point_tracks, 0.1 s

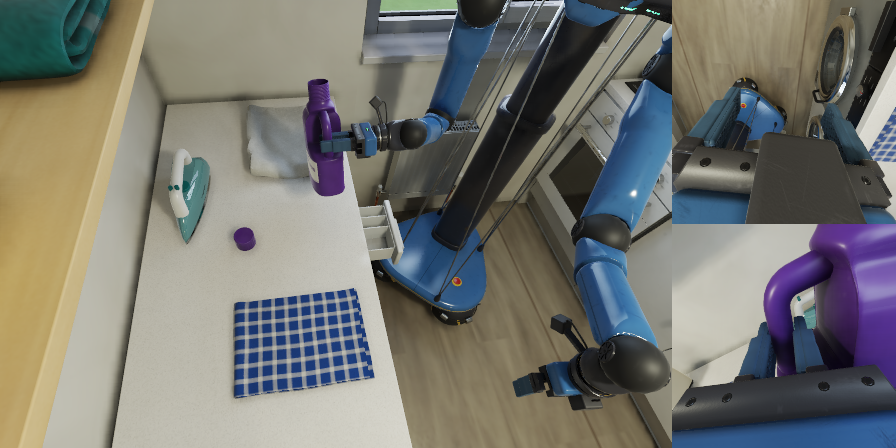R -28 -201 877, -99 12 -6, -12 -63 77, 24. L 406 317 679, -5 54 84, -100 -1 -5, 94. Camera 907, 5 -54 -84
0: (371.1, 137.4, 0.884)
1: (324.7, 146.4, 0.860)
2: (323.0, 138.5, 0.894)
10: (584.7, 375.8, 0.578)
11: (516.1, 387.4, 0.676)
12: (573.1, 386.2, 0.682)

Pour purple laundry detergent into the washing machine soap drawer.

0: (390.4, 142.8, 0.877)
1: (344.2, 151.8, 0.857)
2: (342.5, 148.2, 0.874)
10: (585.3, 375.5, 0.578)
11: (516.6, 387.2, 0.676)
12: (573.5, 386.0, 0.682)
